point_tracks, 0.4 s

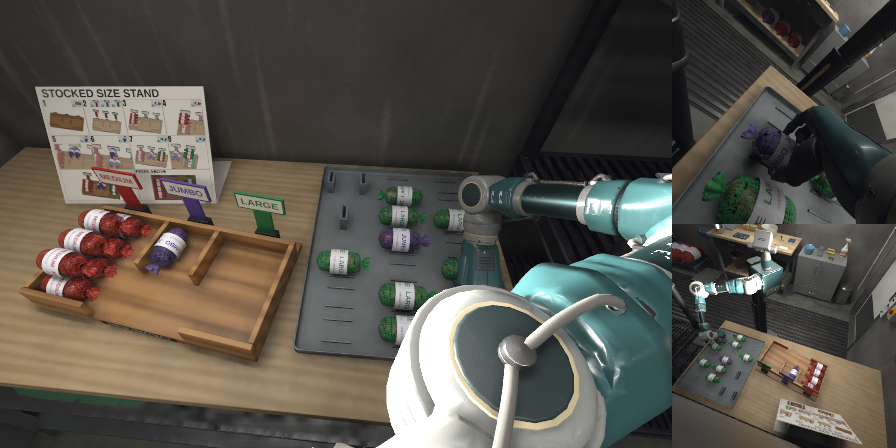R 283 155 678, 2 67 74, -7 74 -67, 33, tips 15 13 124, 15 78 125, 6 44 63, -10 42 56, -22 41 51. Base. Head -55 48. Camera 1472, 0 -67 -75
0: (493.1, 264.9, 0.589)
1: (470.8, 287.5, 0.696)
2: (476.2, 310.5, 0.661)
3: (0.015, 0.013, 0.124)
4: (0.015, 0.078, 0.125)
5: (0.006, 0.044, 0.063)
6: (-0.010, 0.042, 0.056)
7: (-0.022, 0.041, 0.051)
base: (0.000, 0.000, 0.000)
head: (-0.960, 0.838)

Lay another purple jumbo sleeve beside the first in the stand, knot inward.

0: (497.2, 251.7, 0.561)
1: (474.1, 280.4, 0.663)
2: (478.2, 297.2, 0.638)
3: (0.016, 0.033, 0.121)
4: (0.017, 0.060, 0.122)
7: (-0.021, 0.041, 0.051)
head: (-0.958, 0.837)
